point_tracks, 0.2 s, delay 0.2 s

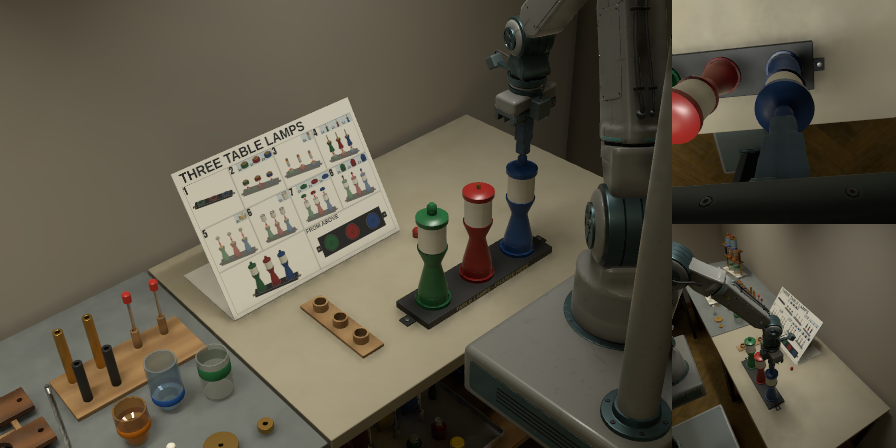R 347 -143 1670, 7 82 57, 79 -40 47, 0. Base. Camera 1899, -7 -82 -57
0: (525.4, 87.8, 1.601)
1: (518.3, 148.0, 1.665)
2: (525.7, 144.2, 1.675)
base: (0.000, 0.000, 0.000)

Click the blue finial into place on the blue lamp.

0: (524.7, 96.2, 1.610)
1: (517.6, 155.8, 1.674)
2: (525.0, 151.9, 1.684)
